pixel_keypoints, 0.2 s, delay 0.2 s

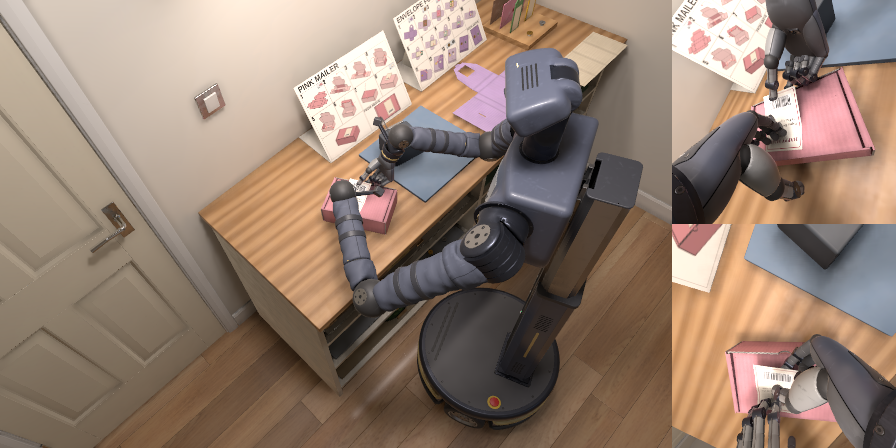R 86 -133 1630, -74 62 24, 43 17 89, 8, tips 15 32 124, 15 66 125, 6 44 68, -10 41 60, -22 39 55. L 50 -40 1588, 10 65 76, 3 76 -65, 72, tips 15 -4 124, 21 -90 125, 5 -91 125, -13 -91 121, -27 -92 108. Base. Camera 2184, -11 -57 -82

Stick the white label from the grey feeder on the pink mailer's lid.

R560396502529430500534434505t500498501i500501500m500500504r500499504l500500504 L511442504515496504514468501i500500500m499500501r500500500l500500500 B500500500
